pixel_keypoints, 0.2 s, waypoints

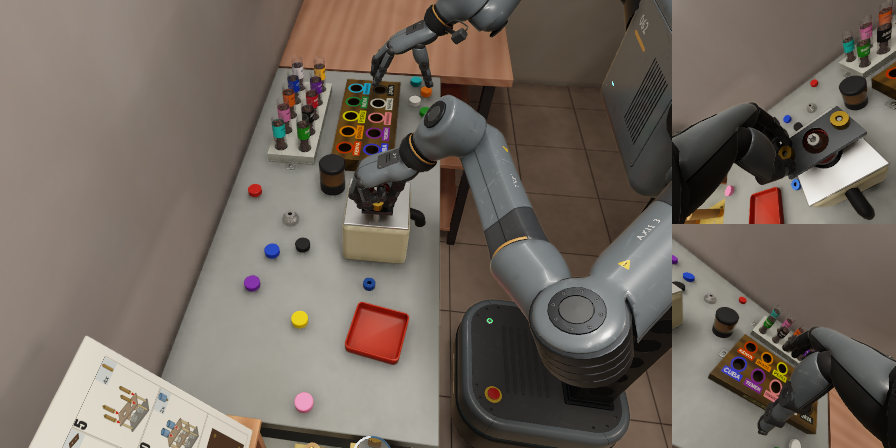R 149 -323 1115, 1 65 76, -99 -12 12, 96, tips 17 -13 122, 29 106 123, 6 107 125, -18 107 121. L 76 -44 909, 3 63 77, 99 6 -9, 17, tips 15 -29 123, 25 -63 124, 6 -62 124, -13 -42 57. Base. Camera 1642, -2 -65 -76

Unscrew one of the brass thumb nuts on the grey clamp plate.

R570209501591288501539281501 L543389501545461504534465496t500498499i500501499m500501500r500500500 B500500500
